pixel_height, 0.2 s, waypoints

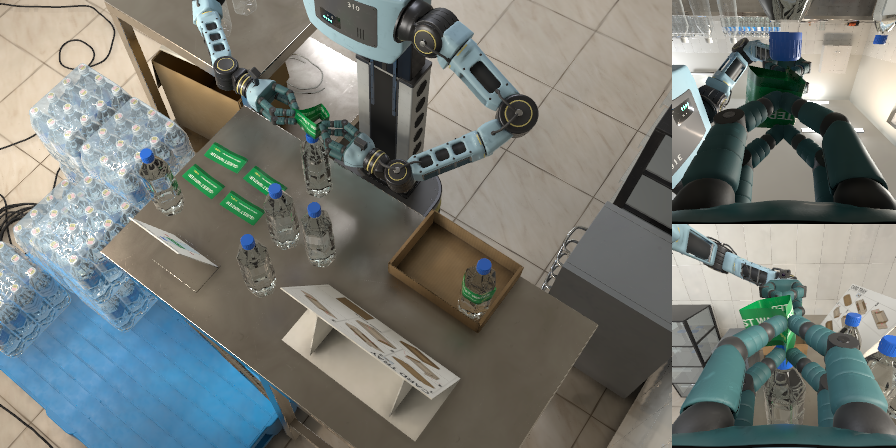R -184 1525 1129, 80 0 -60, -60 0 -80, 0, tips 19 -4 132, 19 10 134, -19 9 133, -19 -6 133. L -101 1523 1069, -79 -1 61, -61 0 -79, 0, tips 18 2 131, 19 -6 133, -19 -5 132, -19 4 132. Base. Camera 1840, -4 88 47, 100 5 0

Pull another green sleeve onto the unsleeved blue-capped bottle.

R292112315t500505498i500490496m500490496r500509496 L325130317500500500500t500469476i500547456m500544459r500456458 B500500500
